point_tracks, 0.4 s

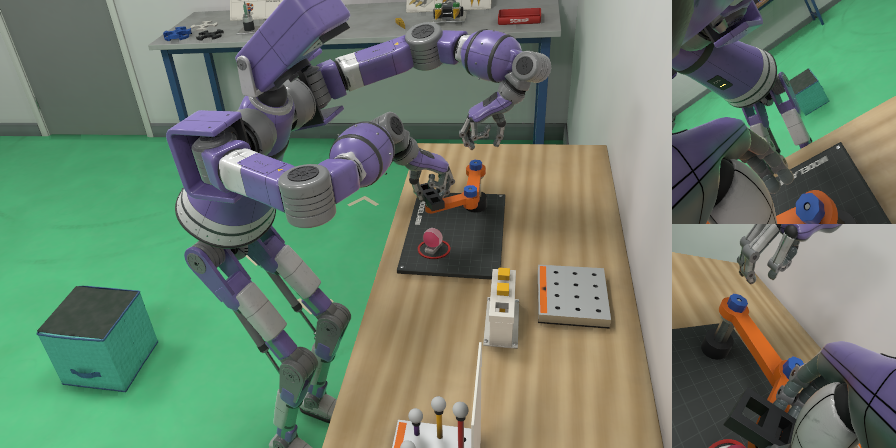R 221 -69 1508, 12 81 57, 96 -24 14, 26, tips 15 26 124, 24 67 125, 6 67 125, -10 43 56. L 370 -204 1619, 12 83 55, 98 -3 -17, 44, tips 15 -17 124, 24 -77 125, 6 -77 125, -10 -40 66. Base. Camera 970, -12 -83 -55
0: (427.7, 147.9, 1.440)
1: (420.4, 195.5, 1.505)
2: (439.1, 190.9, 1.511)
3: (0.015, 0.026, 0.124)
4: (0.024, 0.067, 0.125)
5: (0.006, 0.067, 0.125)
6: (-0.010, 0.043, 0.056)
10: (483.3, 96.6, 1.552)
11: (496.3, 140.8, 1.613)
12: (469.9, 142.0, 1.624)
13: (0.015, -0.017, 0.124)
14: (0.024, -0.077, 0.125)
15: (0.006, -0.077, 0.125)
16: (-0.010, -0.040, 0.066)
base: (0.000, 0.000, 0.000)

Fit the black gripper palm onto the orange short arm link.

0: (427.9, 152.6, 1.446)
1: (423.6, 199.1, 1.512)
2: (436.2, 196.0, 1.517)
3: (0.018, 0.051, 0.115)
4: (0.023, 0.054, 0.121)
5: (0.006, 0.055, 0.120)
10: (483.3, 96.6, 1.552)
11: (496.2, 140.8, 1.613)
12: (470.0, 142.0, 1.624)
14: (0.023, -0.077, 0.125)
15: (0.006, -0.076, 0.125)
16: (-0.010, -0.041, 0.066)
